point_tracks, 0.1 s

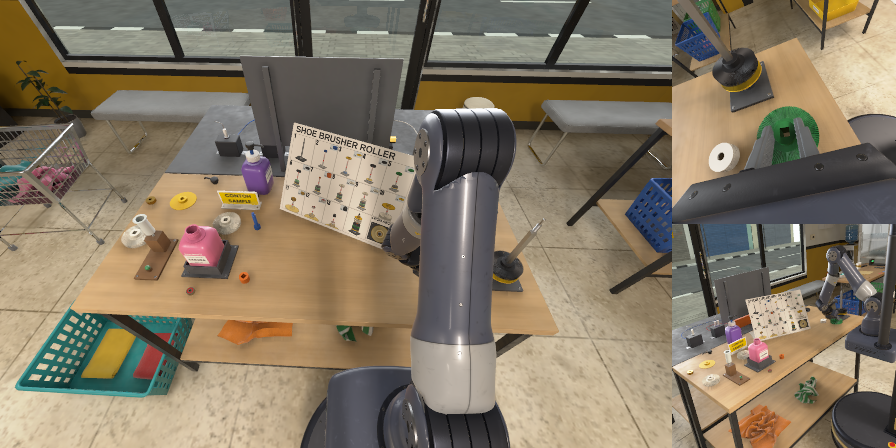R 313 154 753, 73 51 46, -12 76 -64, 30. Base. Head 2 50. Camera 733, 0 -65 -76
0: (424.3, 260.2, 0.699)
1: (448.9, 271.8, 0.769)
2: (451.6, 288.3, 0.737)
base: (0.000, 0.000, 0.000)
head: (0.041, 0.865)

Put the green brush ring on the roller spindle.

0: (432.2, 243.8, 0.664)
1: (457.2, 258.3, 0.734)
2: (460.2, 271.9, 0.707)
